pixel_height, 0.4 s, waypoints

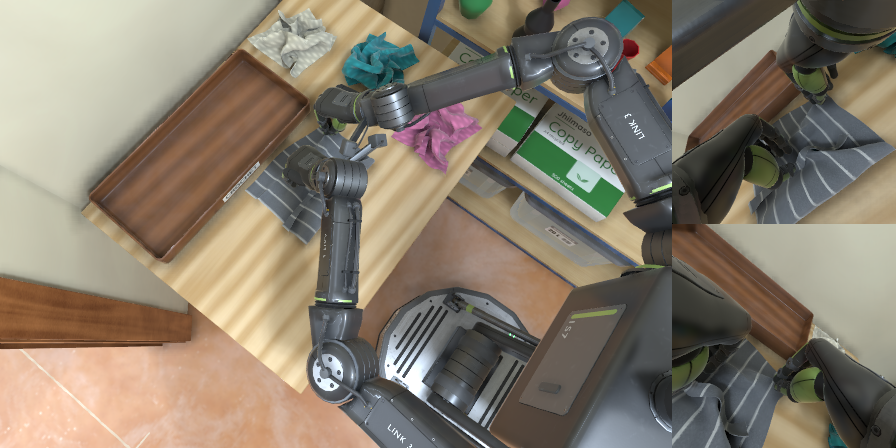R -6 894 442, -9 100 0, -80 -7 59, 0, tips 15 42 125, 22 49 125, 5 48 126, -13 47 122, -28 49 109. L -37 898 332, 3 100 -4, 69 -5 -72, 14, tips 15 -31 124, 21 -59 126, 4 -63 125, -13 -62 122, -28 -62 109. Base. Camera 933, 1 97 25, 100 -1 0

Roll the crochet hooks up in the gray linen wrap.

R328128040t501517494i498491496m500495497r500500500l501500500 L313177038500500500506t500502500i500494499m500498501r500497500l500497500 B500500500
